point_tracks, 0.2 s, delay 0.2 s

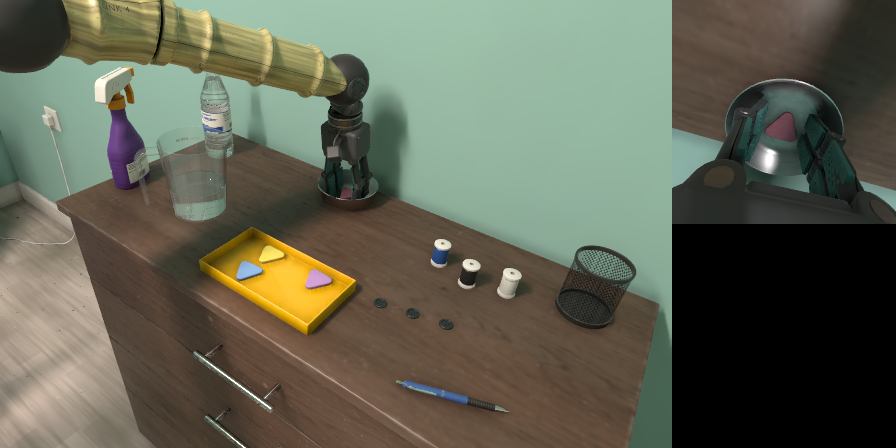R 23 -73 971, 4 76 65, -83 -34 45, 49. Camera 520, 5 -82 -57
0: (344.8, 135.6, 0.893)
1: (360.6, 192.5, 0.956)
2: (332.2, 181.9, 0.987)

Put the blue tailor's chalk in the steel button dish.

0: (342.8, 113.1, 0.862)
1: (359.0, 174.0, 0.923)
2: (329.7, 163.9, 0.954)
